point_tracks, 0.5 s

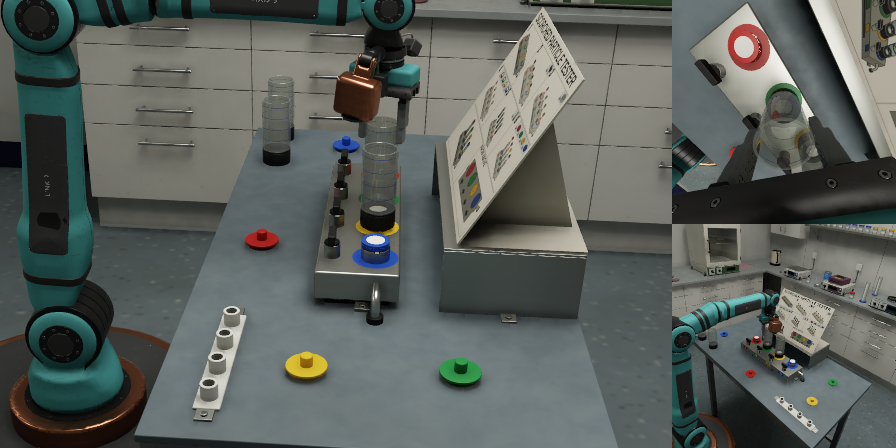R 78 -156 1613, -2 90 44, 92 19 -34, 57. Base. Camera 753, 2 -90 -44
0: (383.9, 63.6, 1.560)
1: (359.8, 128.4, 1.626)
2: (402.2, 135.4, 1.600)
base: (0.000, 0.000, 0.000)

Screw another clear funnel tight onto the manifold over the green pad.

0: (384.2, 64.5, 1.560)
1: (375.9, 125.8, 1.643)
2: (387.0, 139.6, 1.584)
